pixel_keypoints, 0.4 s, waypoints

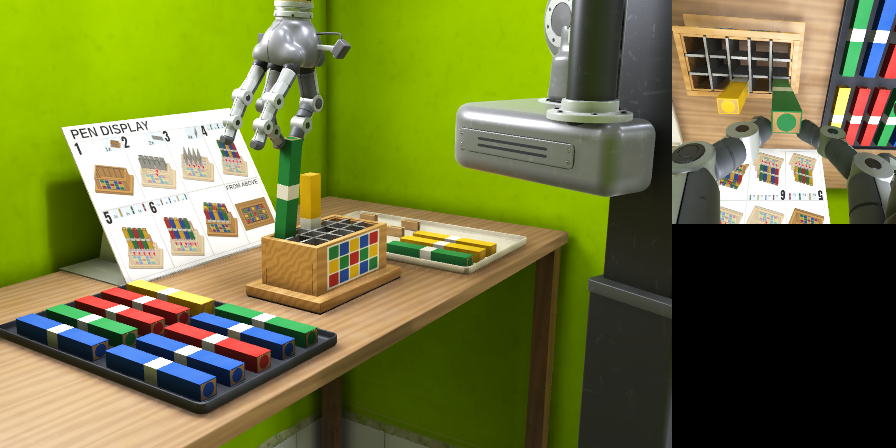R -77 -143 1265, -6 97 24, -58 16 -80, 21, tips 0 -23 176, 30 105 171, 0 22 178, -30 105 171. Base. Camera 433, 0 -97 -24

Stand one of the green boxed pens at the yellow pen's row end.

R454256503455369499444371507t500504499i500501500m500495498r500500500
